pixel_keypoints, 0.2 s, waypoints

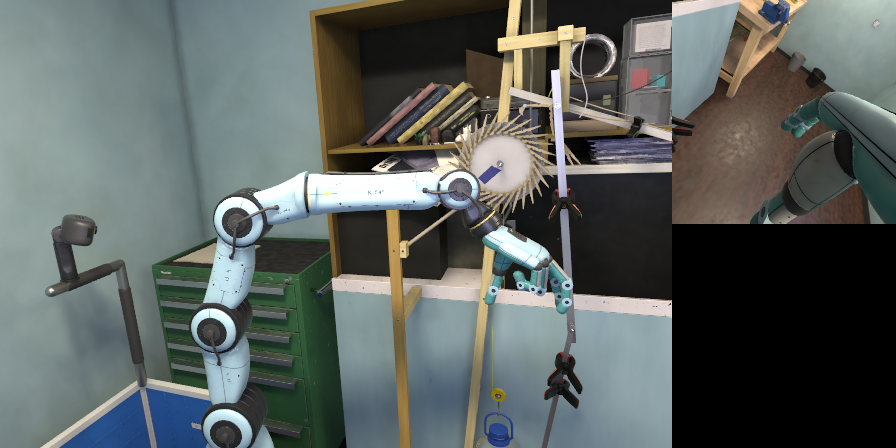R 377 152 949, 9 97 25, 92 2 -40, 113, tips 18 -10 148, 28 120 149, 7 121 149, -12 48 78, -25 46 71. Camera 1512, -8 -97 -23

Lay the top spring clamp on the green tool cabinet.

R691494514659574523726578527t500502500i500497500m500498500r500500501l500500500
